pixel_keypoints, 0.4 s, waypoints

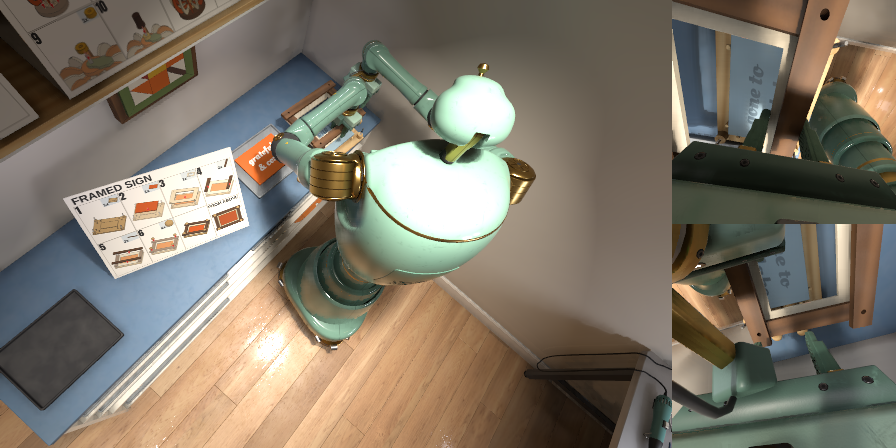R 75 -459 1390, -24 35 90, -71 -70 9, 58. L 8 -343 1390, -24 36 90, 71 69 -9, 38. Base. Camera 1986, 24 -35 -90

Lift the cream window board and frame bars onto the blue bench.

R530277500 L479279513474315514471310511 B500500500
